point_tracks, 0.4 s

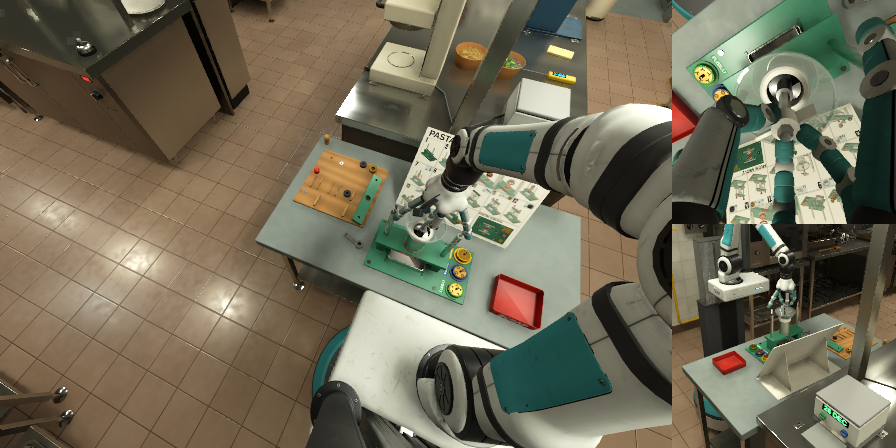R 255 -20 710, -1 47 88, 29 -84 45, 20, tips 0 -18 146, 89 -29 145, 12 15 146, -10 14 146, -96 -31 142. Base. Camera 890, 0 -47 -88
0: (447.8, 188.9, 0.604)
1: (429.7, 221.7, 0.701)
2: (431.7, 209.2, 0.719)
3: (0.000, -0.018, 0.146)
4: (0.089, -0.029, 0.145)
5: (0.012, 0.015, 0.146)
6: (-0.010, 0.014, 0.146)
7: (-0.096, -0.031, 0.142)
base: (0.000, 0.000, 0.000)

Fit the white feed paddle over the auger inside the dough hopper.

0: (441.0, 200.2, 0.644)
1: (425.1, 227.4, 0.744)
2: (426.3, 219.8, 0.755)
3: (0.000, -0.010, 0.142)
4: (0.089, -0.029, 0.146)
5: (0.007, 0.007, 0.142)
6: (-0.006, 0.009, 0.143)
